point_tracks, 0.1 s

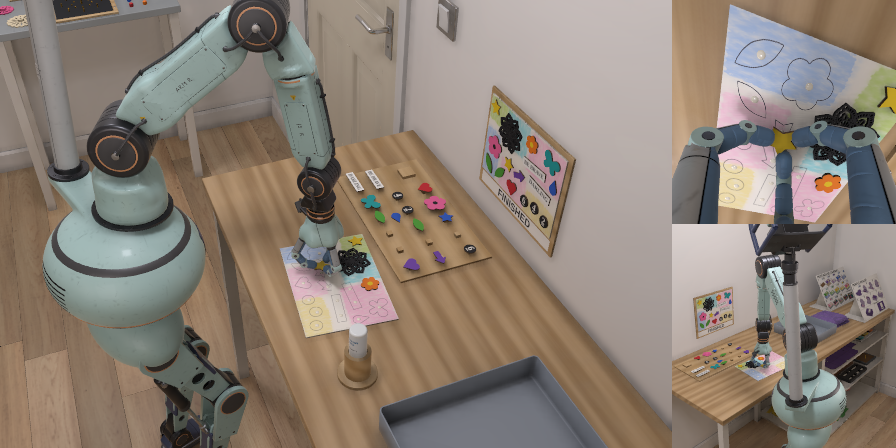R -30 96 1657, 1 76 65, 100 -4 2, 21, tips 0 -20 133, 16 9 132, -16 9 132. Base. Camera 1968, -1 -76 -65
0: (320.2, 224.9, 1.579)
1: (312.4, 266.2, 1.656)
2: (330.9, 265.5, 1.657)
3: (0.000, -0.020, 0.133)
4: (0.016, 0.009, 0.132)
5: (-0.016, 0.009, 0.132)
base: (0.000, 0.000, 0.000)

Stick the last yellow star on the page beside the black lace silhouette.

0: (320.2, 226.7, 1.582)
1: (313.3, 267.8, 1.659)
2: (330.1, 267.1, 1.660)
3: (0.000, -0.017, 0.131)
4: (0.016, 0.007, 0.132)
5: (-0.015, 0.007, 0.131)
